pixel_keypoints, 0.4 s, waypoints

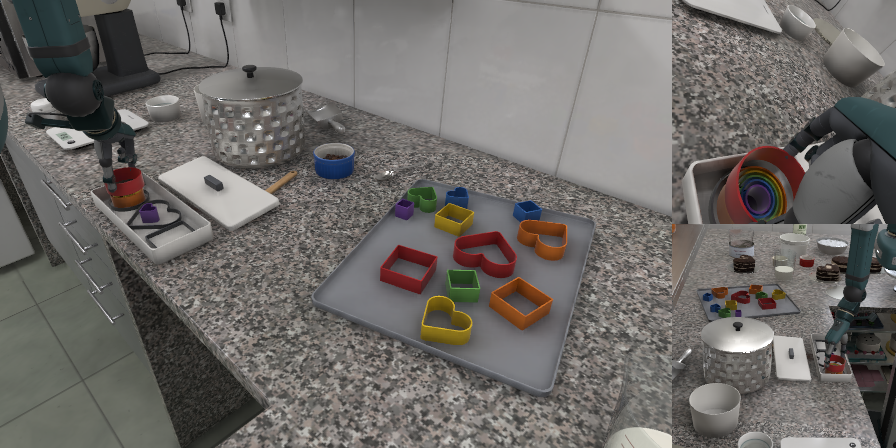R -419 -96 942, -9 82 56, 11 -55 83, 44, tips 15 7 124, 15 89 125, 6 45 65. Base. Camera 498, -3 -83 -56

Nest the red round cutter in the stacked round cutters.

R276343501280438507292422494t500507500i500494500m500500500
